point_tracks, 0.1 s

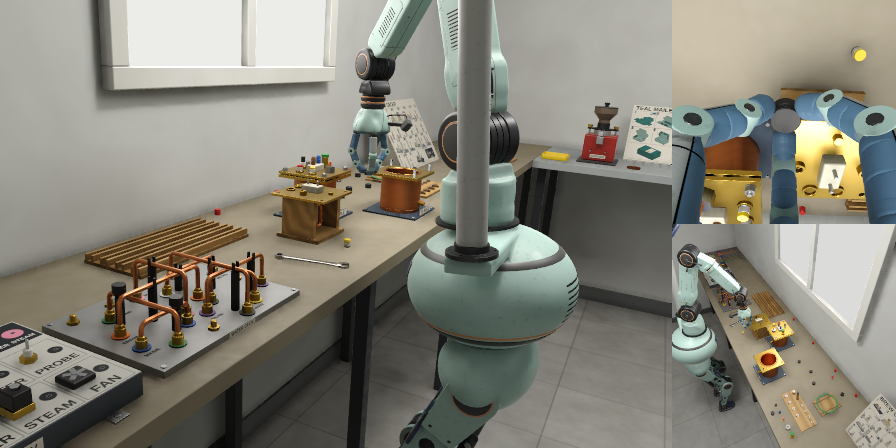R 83 -139 1491, -4 96 28, -82 13 -56, 17, tips 0 -16 146, 15 9 146, -15 9 146. Base. Camera 1306, 5 -96 -28
0: (371.0, 119.1, 1.457)
1: (374.1, 166.9, 1.501)
2: (362.2, 168.0, 1.480)
3: (0.000, -0.016, 0.146)
4: (0.015, 0.009, 0.146)
5: (-0.015, 0.009, 0.146)
base: (0.000, 0.000, 0.000)

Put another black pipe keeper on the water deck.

0: (359.5, 120.9, 1.415)
1: (360.3, 170.4, 1.454)
2: (352.8, 171.0, 1.442)
3: (0.000, -0.011, 0.145)
4: (0.008, 0.006, 0.143)
5: (-0.008, 0.005, 0.142)
